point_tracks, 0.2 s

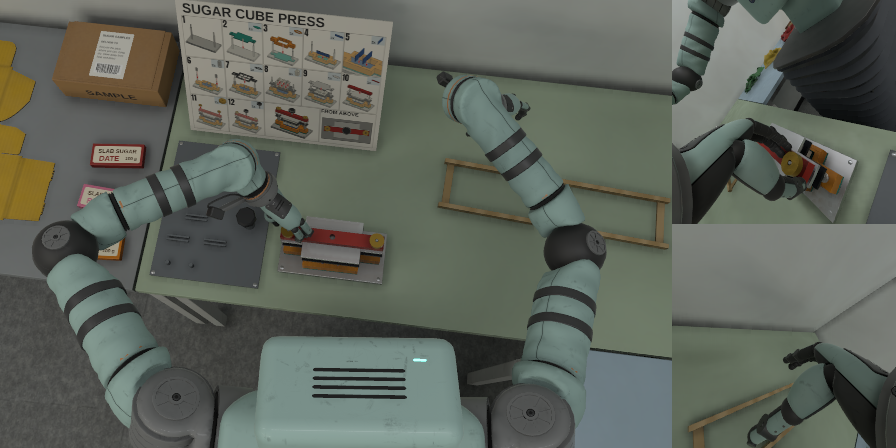R 300 -193 1143, 0 29 96, 92 -38 12, 81, tips 12 -11 103, 20 89 104, 6 90 105. L -91 9 1145, 0 29 96, -88 -46 14, 37, tips 13 -14 104, 20 -64 106, 5 -64 105. Base. Camera 1234, 0 -29 -96
0: (510.5, 89.6, 1.028)
1: (469.4, 131.2, 1.137)
2: (516.3, 112.0, 1.149)
3: (0.012, -0.011, 0.103)
4: (0.020, 0.089, 0.104)
5: (0.006, 0.090, 0.105)
10: (282.0, 207.9, 1.031)
11: (273.9, 221.0, 1.149)
12: (300.1, 234.9, 1.141)
13: (0.013, -0.014, 0.104)
14: (0.020, -0.064, 0.106)
15: (0.005, -0.064, 0.105)
base: (0.000, 0.000, 0.000)

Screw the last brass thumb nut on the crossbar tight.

0: (510.5, 89.5, 1.028)
1: (469.4, 131.2, 1.137)
2: (516.4, 111.9, 1.149)
3: (0.013, -0.010, 0.104)
5: (0.005, 0.089, 0.105)
10: (282.0, 208.4, 1.030)
11: (272.8, 223.0, 1.147)
12: (301.2, 232.8, 1.142)
13: (0.012, -0.014, 0.104)
